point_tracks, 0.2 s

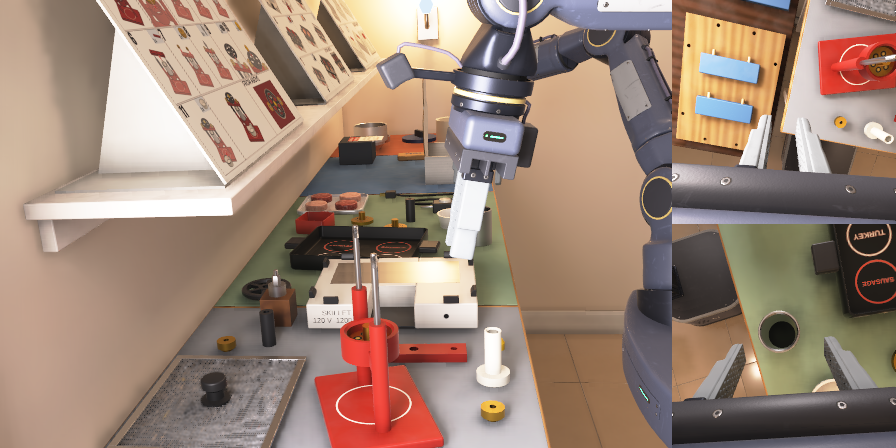R 298 -96 1551, -10 99 -14, -93 -4 36, 76. L 115 14 678, -14 95 29, 3 -29 96, 23. Base. Camera 500, -7 -96 -28
0: (480.2, 122.5, 1.568)
1: (499.3, 177.8, 1.534)
2: (453.8, 177.1, 1.569)
10: (485.6, 109.4, 0.643)
11: (457.0, 231.2, 0.699)
12: (463.1, 245.7, 0.658)
base: (0.000, 0.000, 0.000)

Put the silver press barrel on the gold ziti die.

0: (477.2, 132.6, 1.577)
1: (500.0, 186.5, 1.542)
2: (453.8, 187.0, 1.564)
10: (477.5, 91.5, 0.591)
11: (468.7, 226.5, 0.646)
12: (471.9, 241.7, 0.605)
